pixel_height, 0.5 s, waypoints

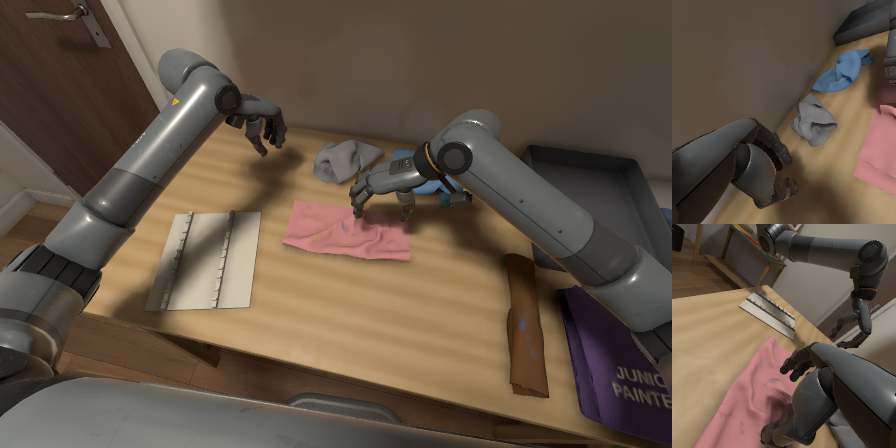R 91 490 371, -3 100 1, -98 -3 19, 72, tips 17 2 123, 28 91 125, 6 91 124, -17 91 121. L -147 457 532, 1 100 -1, -64 0 -76, 20, tips 17 -29 124, 25 -65 125, 6 -65 124, -14 -65 121. Base. Head 8 55. Camera 580, 0 82 57, 100 0 0

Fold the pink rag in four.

R387213076500500500499t500500500i500500500m500501500r500500500 L277160102501535499560t500532500i503468500m500468500r497472501 B500500500
